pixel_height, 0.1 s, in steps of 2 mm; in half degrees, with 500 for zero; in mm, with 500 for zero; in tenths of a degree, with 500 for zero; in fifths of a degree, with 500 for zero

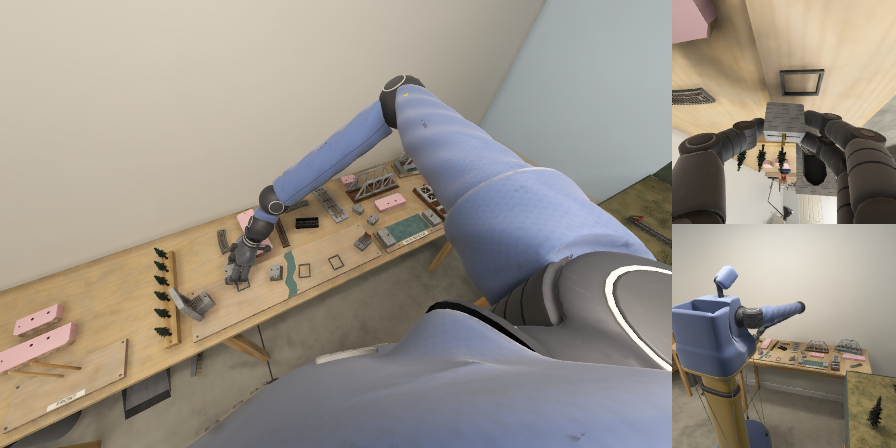R -381 755 365, -58 79 -20, 34 1 -94, 42, tips 0 -33 176, 15 32 178, -15 32 178. Base. Head -21 52. Camera 836, 0 79 61, 100 0 0

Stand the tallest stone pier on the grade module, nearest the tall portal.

R233273034497488504485t500520494i500484496m500484495 E500500
